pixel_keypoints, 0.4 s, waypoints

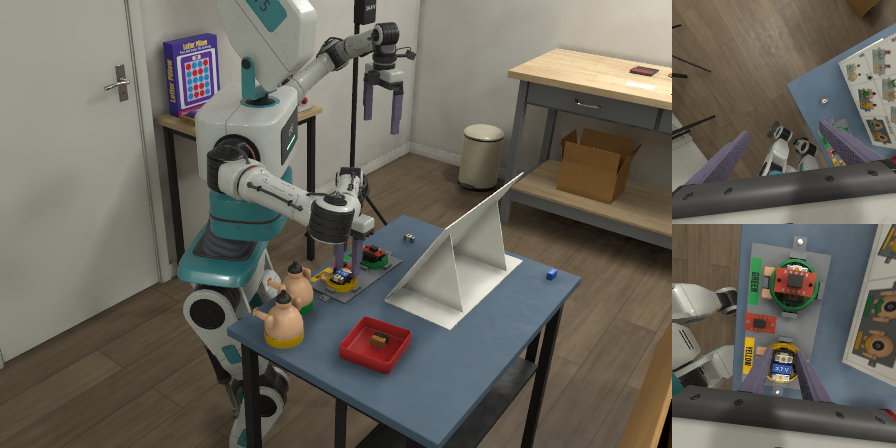R 30 119 1762, -2 88 47, 79 31 -54, 42. L 133 -300 1973, -2 88 47, 53 41 -75, 128. Base. Camera 979, 2 -88 -47

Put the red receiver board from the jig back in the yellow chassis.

R511501497502555496519567499 L546289500 B500500500
